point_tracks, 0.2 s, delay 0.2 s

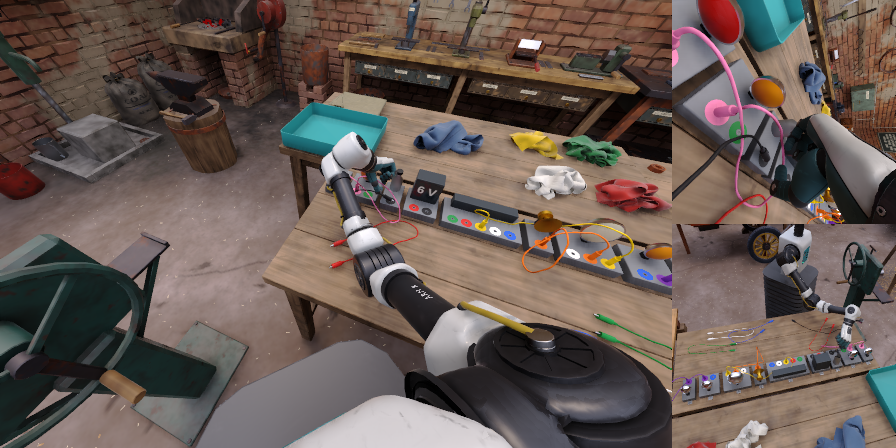R 161 -120 749, 45 72 52, 43 -69 58, 12, tips 17 27 107, 18 66 108, 6 43 75, -10 40 67, -21 39 60. Base. Camera 1390, 3 -63 -78
0: (369.9, 155.6, 0.686)
1: (381.6, 190.1, 0.739)
2: (384.6, 184.3, 0.758)
3: (0.017, 0.027, 0.107)
4: (0.018, 0.066, 0.108)
5: (0.006, 0.043, 0.075)
6: (-0.010, 0.040, 0.067)
7: (-0.021, 0.039, 0.060)
base: (0.000, 0.000, 0.000)

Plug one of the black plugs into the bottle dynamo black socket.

0: (370.0, 159.4, 0.680)
1: (381.7, 193.9, 0.734)
2: (384.8, 187.9, 0.753)
